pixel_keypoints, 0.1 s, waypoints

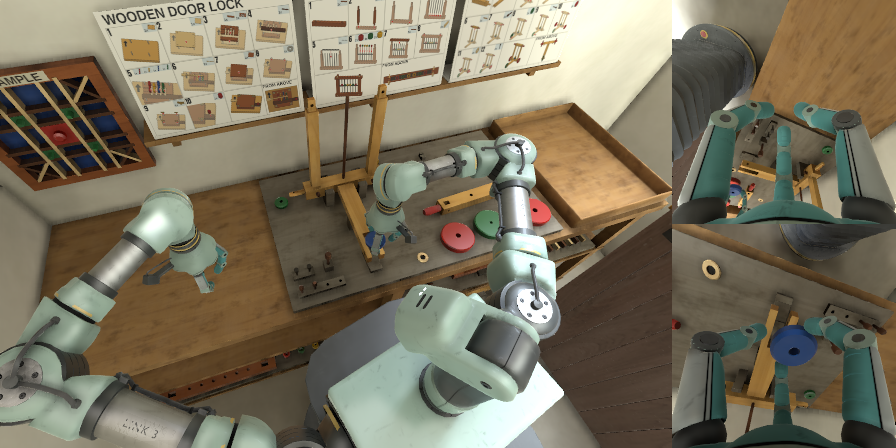R 122 41 929, -2 56 83, -99 8 -7, 53, tips 0 -31 145, 33 15 146, -34 15 146. L -289 117 768, -1 56 83, -97 -20 12, 27, tips 0 22 146, 19 -11 146, -19 -11 146. Base. Camera 1780, 2 -56 -83

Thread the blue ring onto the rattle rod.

R549483500553519500532521501t500500500i488498498m512498498 L355536500362571501383578500t500500500i500500500m501500500 B506509506
